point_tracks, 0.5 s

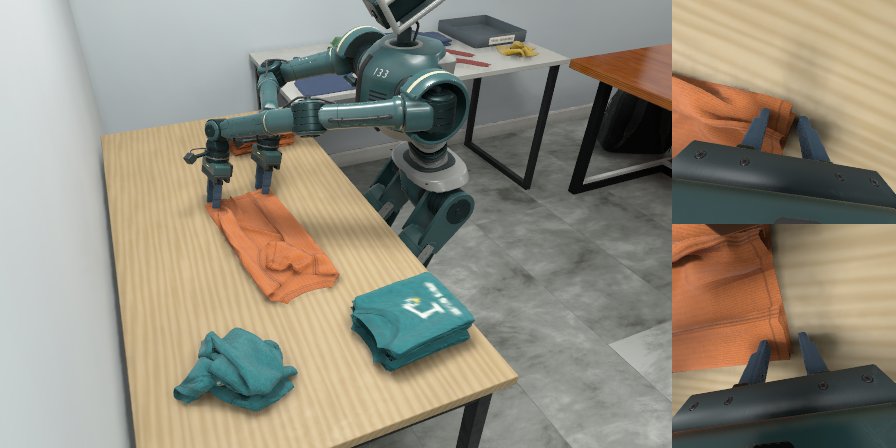R -222 -110 1593, -17 92 35, -50 -39 77, 40. L -354 -66 1530, -16 92 35, -50 -38 78, 40. Base. Camera 1619, 0 -82 -57
0: (265.8, 147.8, 1.550)
1: (265.1, 189.9, 1.569)
2: (257.1, 183.2, 1.616)
10: (215.5, 160.0, 1.488)
11: (209.0, 196.7, 1.553)
12: (215.7, 203.8, 1.506)
base: (0.000, 0.000, 0.000)

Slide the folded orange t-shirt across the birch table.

0: (266.8, 150.0, 1.545)
1: (263.9, 190.0, 1.580)
2: (261.1, 187.8, 1.595)
10: (216.3, 162.5, 1.483)
11: (212.4, 201.5, 1.533)
12: (214.6, 203.9, 1.517)
